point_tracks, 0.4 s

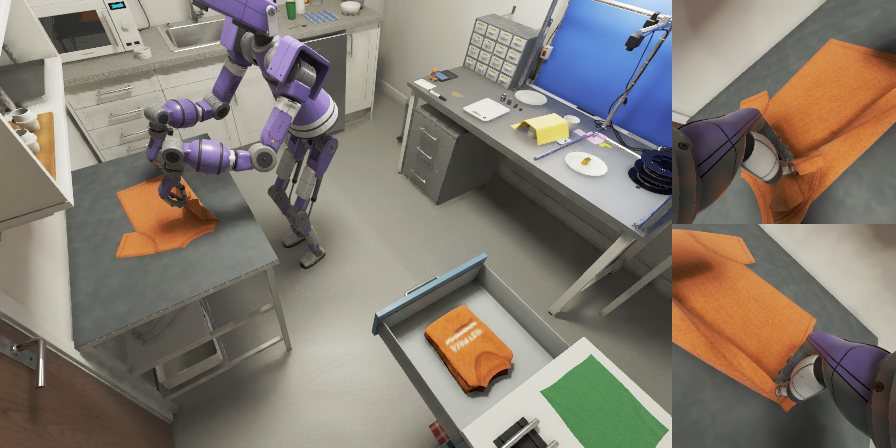R -713 -247 1443, 23 49 84, -75 64 -17, 0, tips 14 39 125, 22 50 126, 3 50 125, -13 47 122. L -574 -89 1265, 27 53 80, 85 -52 6, 0, tips 16 -36 124, 21 -48 125, 4 -45 124, -12 -47 122. Base. Camera 973, 0 -66 -75
0: (148.2, 145.7, 1.343)
1: (169.7, 163.6, 1.445)
2: (165.8, 166.5, 1.442)
3: (0.014, 0.039, 0.125)
4: (0.022, 0.050, 0.126)
5: (0.003, 0.050, 0.125)
6: (-0.013, 0.047, 0.122)
10: (159.3, 178.8, 1.169)
11: (183.7, 197.8, 1.265)
12: (179.1, 200.6, 1.264)
13: (0.016, -0.036, 0.124)
14: (0.021, -0.048, 0.125)
15: (0.004, -0.045, 0.124)
16: (-0.012, -0.047, 0.122)
base: (0.000, 0.000, 0.000)

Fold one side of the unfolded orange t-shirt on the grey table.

0: (142.3, 152.9, 1.345)
1: (167.3, 167.2, 1.448)
2: (163.9, 170.5, 1.447)
3: (0.021, 0.080, 0.101)
4: (0.018, 0.026, 0.113)
5: (0.005, 0.038, 0.118)
10: (147.7, 192.4, 1.180)
11: (176.7, 208.5, 1.272)
12: (172.6, 211.3, 1.274)
13: (0.020, -0.073, 0.104)
14: (0.018, -0.024, 0.112)
15: (0.005, -0.035, 0.118)
